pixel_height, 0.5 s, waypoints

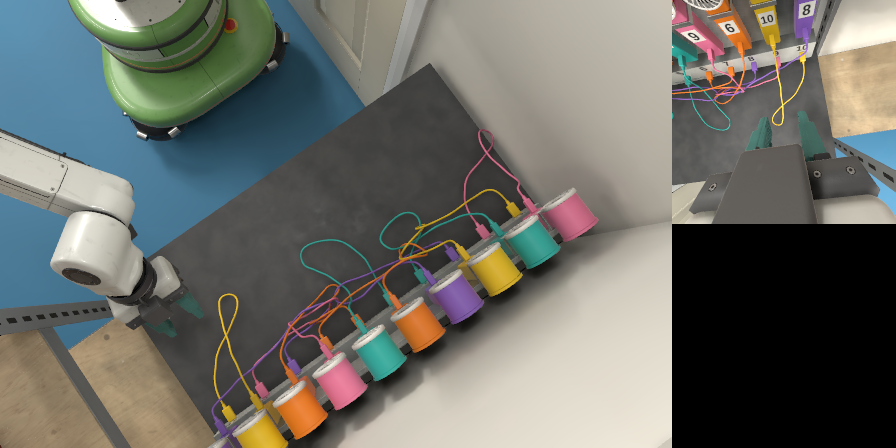R -236 909 -56, 29 86 -41, -82 -1 -58, 40. Base. Camera 1124, 0 100 10, 100 0 0

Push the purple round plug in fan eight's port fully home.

R180313217500499500500 B501500501
